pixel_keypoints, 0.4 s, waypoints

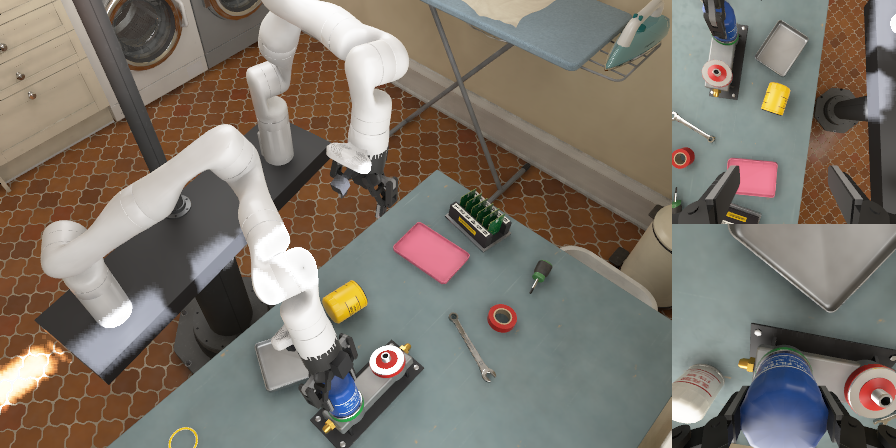R 4 316 1058, 28 76 59, 58 -62 53, 68. L 52 -46 1121, -5 71 71, -79 -46 40, 85. Camera 1960, -4 -60 -80

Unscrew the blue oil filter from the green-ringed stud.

R483685500497770495505718505 L529395500
